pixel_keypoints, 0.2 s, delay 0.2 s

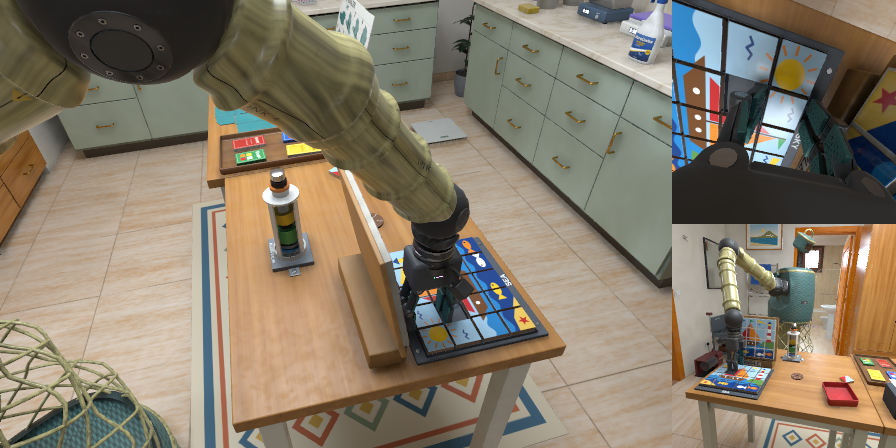R 161 156 777, 6 77 64, -98 18 -13, 55. Base. Camera 653, -6 -77 -63

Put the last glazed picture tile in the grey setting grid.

R599536491612603492572616492 B500500500
